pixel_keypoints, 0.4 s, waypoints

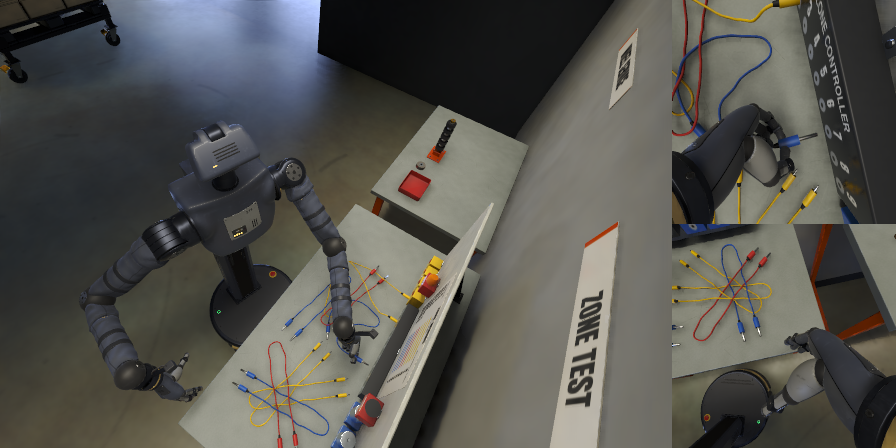R -475 492 1031, 16 -4 99, 34 94 -2, 96, tips 15 -12 123, 21 106 124, 4 106 125, -13 107 122, -28 104 102. L 74 521 1197, 5 98 20, -24 20 -95, 3, tips 17 -33 106, 18 -58 108, 7 -45 63, -10 -42 56, -22 -42 51. Base. Camera 1311, 11 -56 -82

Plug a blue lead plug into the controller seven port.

R331752500t500500500i500500500m500500500r500500500l500500500 L519658498519703502520700493t501488494i502512494m500500500r500500500l500500500 B500500500
